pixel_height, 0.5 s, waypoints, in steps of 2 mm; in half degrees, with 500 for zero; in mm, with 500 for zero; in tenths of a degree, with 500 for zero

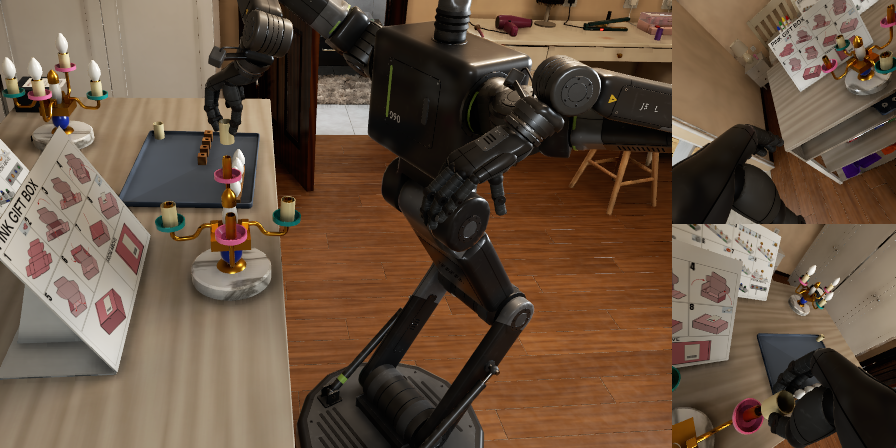R -191 508 1176, 1 100 -3, -76 2 65, 21, tips 15 27 124, 24 63 125, 7 64 125, -10 43 56, -22 41 51. L 214 469 815, -1 100 0, 97 1 23, 96, tips 15 12 123, 21 -106 124, 4 -106 125, -13 -107 122, -28 -104 102. Base. Camera 1652, 3 52 85, 100 -5 0

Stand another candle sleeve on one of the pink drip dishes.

R225134562498500502485t500507499i500498499m500496498r500500500l500500500 L463210591 B500500500
